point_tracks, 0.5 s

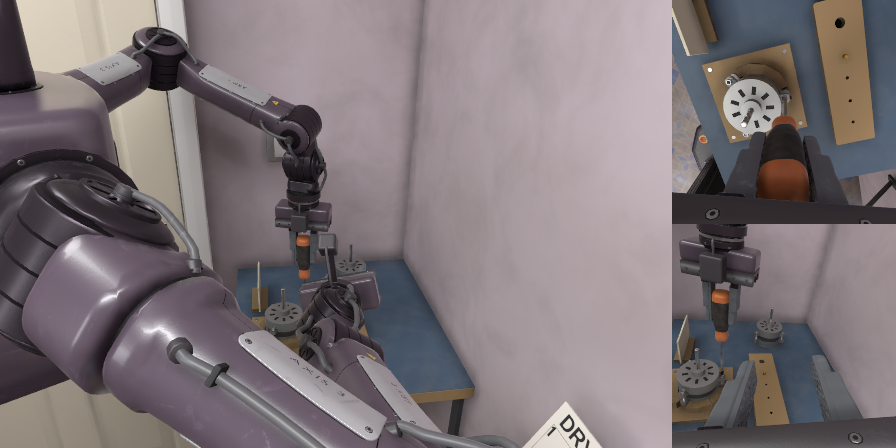R 17 88 788, 11 -16 98, 97 -20 -14, 44. L -69 69 1021, -2 91 42, 98 9 -15, 29. Base. Camera 707, 1 -91 -42
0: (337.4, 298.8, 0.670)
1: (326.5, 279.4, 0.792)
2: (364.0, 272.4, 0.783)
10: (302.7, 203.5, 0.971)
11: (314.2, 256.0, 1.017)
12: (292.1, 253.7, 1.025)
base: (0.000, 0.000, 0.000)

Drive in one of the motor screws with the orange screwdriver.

0: (337.3, 298.9, 0.670)
1: (326.5, 279.4, 0.792)
2: (364.0, 272.4, 0.783)
10: (303.0, 204.7, 0.970)
11: (304.1, 258.1, 1.012)
12: (302.6, 253.4, 1.030)
